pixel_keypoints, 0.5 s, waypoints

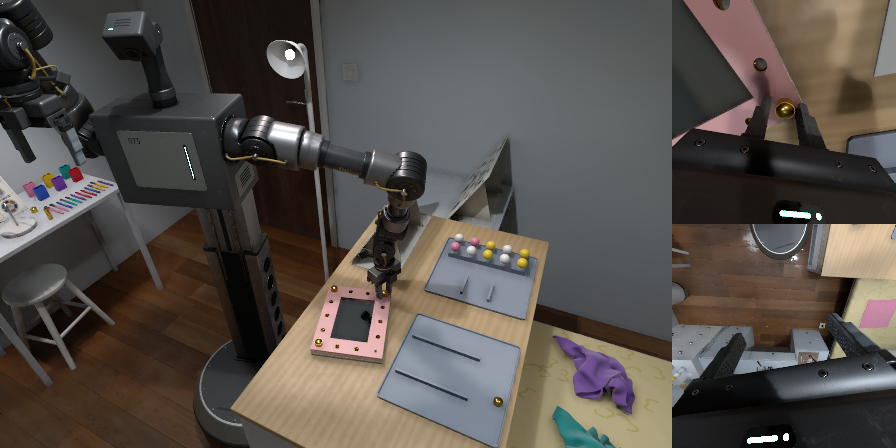R -564 -133 854, 6 81 59, 98 7 -20, 110. L 164 234 1463, 6 81 59, 79 -40 46, 33. Base. Camera 1100, -6 -81 -59

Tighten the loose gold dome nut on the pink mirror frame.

R190311500 L547561500550593504544608496 B500500500
